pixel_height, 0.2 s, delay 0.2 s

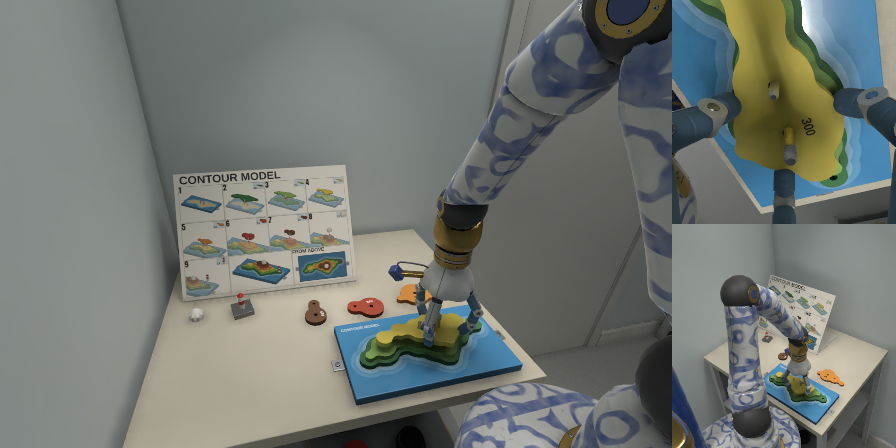R 197 465 479, 0 100 0, 60 0 80, 72, tips 0 -42 146, 40 23 146, -38 22 146. Base. Camera 529, 0 46 89, 100 -1 0

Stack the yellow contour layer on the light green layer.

R436330050500500500486t500502500i497498499m503498499 B500500500
